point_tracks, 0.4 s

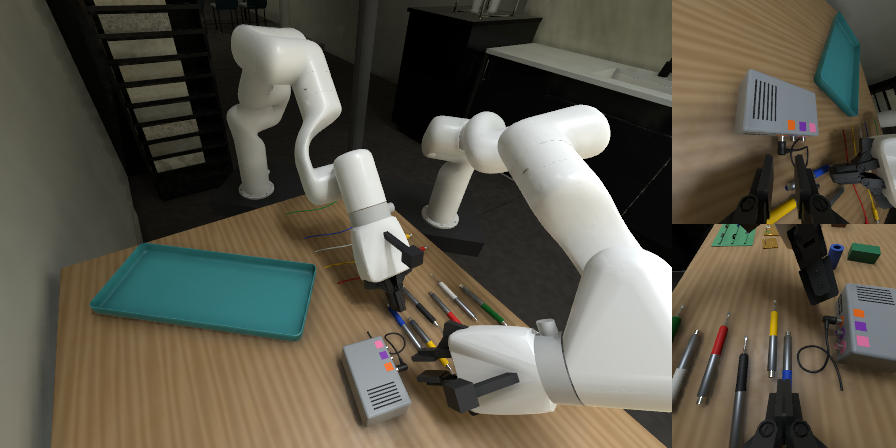R 111 138 582, 30 95 3, -87 29 -39, 0. L 145 212 464, -69 30 66, -22 -95 20, 21. Camera 1413, 5 -75 -66
0: (375.3, 236.0, 0.578)
1: (398.7, 294.9, 0.586)
2: (390.1, 299.0, 0.578)
10: (518.7, 365.7, 0.384)
11: (428.2, 350.7, 0.468)
12: (436.0, 379.6, 0.460)

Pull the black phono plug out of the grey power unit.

0: (369.1, 229.4, 0.559)
1: (404.3, 286.2, 0.575)
2: (369.2, 300.6, 0.547)
